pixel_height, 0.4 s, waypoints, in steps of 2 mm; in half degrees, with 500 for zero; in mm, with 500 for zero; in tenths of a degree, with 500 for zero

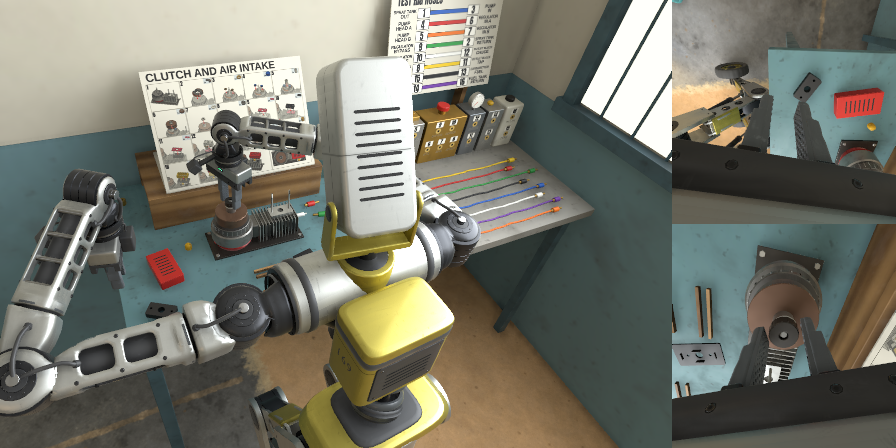R -183 786 894, -1 100 0, -77 0 64, 34. L -337 718 575, 0 100 -1, -25 1 97, 23. Base. Camera 1696, 7 68 73, 99 -10 0

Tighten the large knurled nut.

R230199455500393500500 L117275489 B500500500
